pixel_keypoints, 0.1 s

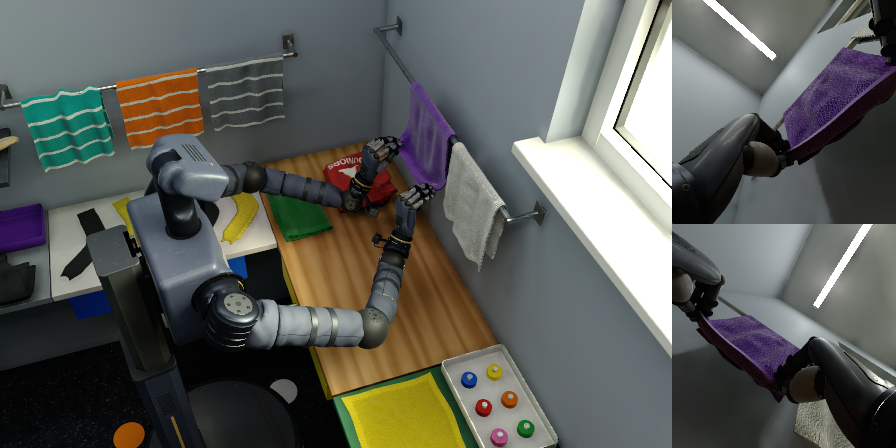R 246 -94 1833, 76 -63 17, -45 -69 -57, 0, tips 14 40 124, 22 50 126, 5 49 126, -13 47 122, -28 49 109. L 181 -228 1961, 82 -57 8, 29 53 80, 0, tips 15 -40 125, 21 -53 126, 2 -50 125, -12 -47 122, -28 -49 109. Base. Camera 2397, -1 -69 -73

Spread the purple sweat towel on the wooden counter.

R548482490584448491581439491t507540478i496476487m500486492r500500500l500501500 L521408491556380493554374493t506458476i498525488m503510494r500500500l501500500 B500500500
